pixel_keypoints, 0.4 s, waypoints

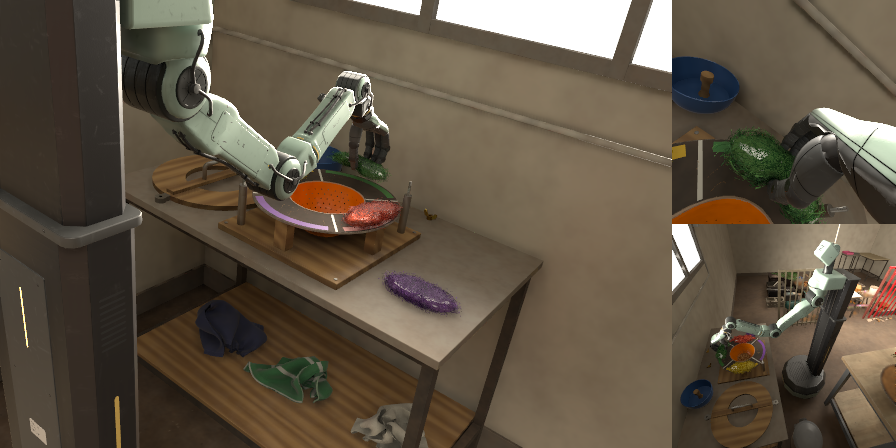R 73 -177 1706, -12 89 44, 60 -29 75, 45, tips 20 23 148, 27 88 150, 5 87 150, -17 83 146. Base. Camera 777, 13 -89 -45

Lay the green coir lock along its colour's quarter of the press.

R530350503518414506529406502t500501500i500501500m500500500r500501500 B500500500
